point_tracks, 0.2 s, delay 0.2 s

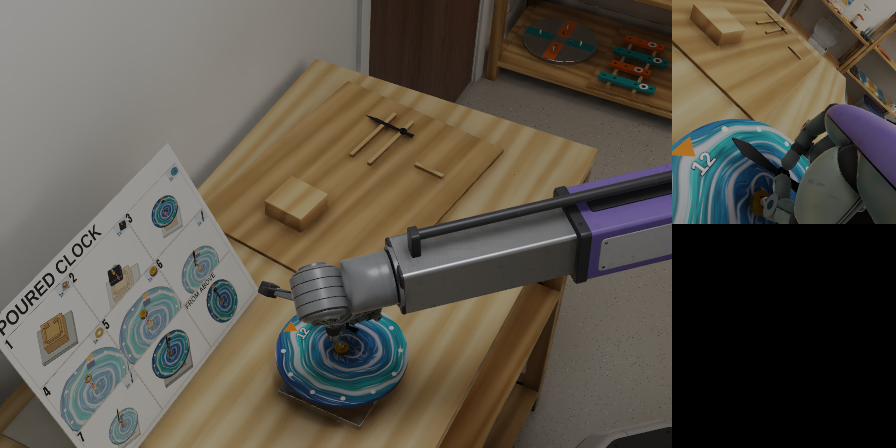R 14 154 1646, -1 70 72, 46 -64 62, 0, tips 18 36 104, 19 58 104, 7 33 71, -8 29 64, -17 31 57. Base. Camera 1369, 1 -71 -70
0: (345.4, 273.1, 1.560)
1: (341.3, 331.3, 1.640)
2: (347.3, 321.9, 1.652)
3: (0.018, 0.036, 0.104)
4: (0.019, 0.058, 0.104)
5: (0.007, 0.033, 0.071)
6: (-0.008, 0.029, 0.064)
7: (-0.017, 0.031, 0.057)
base: (0.000, 0.000, 0.000)

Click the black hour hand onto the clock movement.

0: (343.0, 288.9, 1.554)
1: (339.1, 346.9, 1.633)
2: (345.2, 337.4, 1.646)
3: (0.018, 0.039, 0.101)
4: (0.020, 0.053, 0.101)
5: (0.007, 0.033, 0.070)
6: (-0.008, 0.029, 0.063)
7: (-0.016, 0.031, 0.057)
